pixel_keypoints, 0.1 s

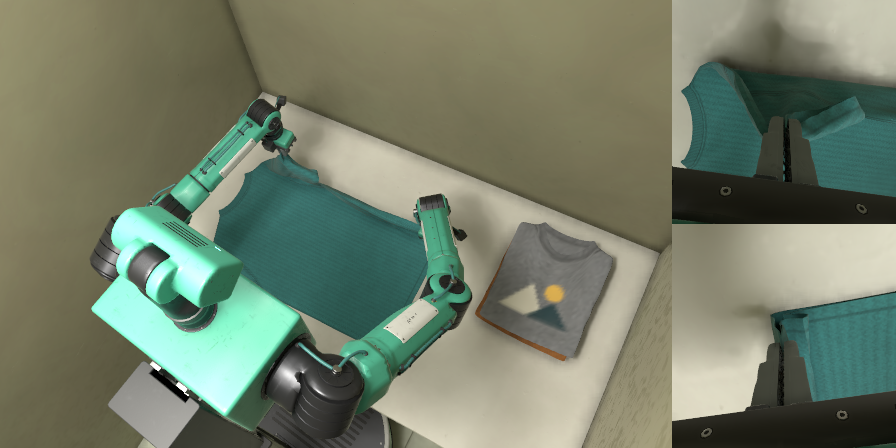R 295 27 1866, 19 32 93, -49 85 -20, 2. L -157 -219 1900, 18 35 92, 86 40 -32, 3. Base. Camera 1792, -13 -43 -89

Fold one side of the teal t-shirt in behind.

R594500503597518502595524502 L432375501446402503443399501
